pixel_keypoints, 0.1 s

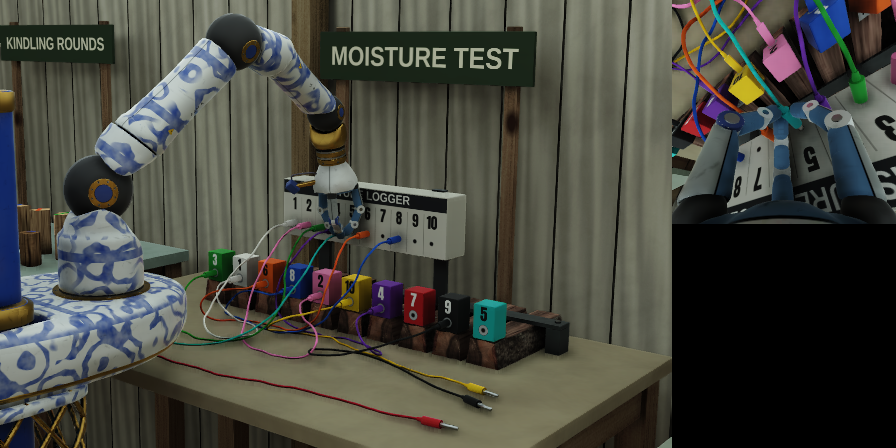R 12 13 2054, 13 93 34, 24 -36 90, 9, tips 0 -12 145, 15 8 146, -9 1 143. Base. Camera 1364, 1 -98 -18

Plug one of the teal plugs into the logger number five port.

R491432492501515498506502499t500498500i501499500m499500500 B500500500
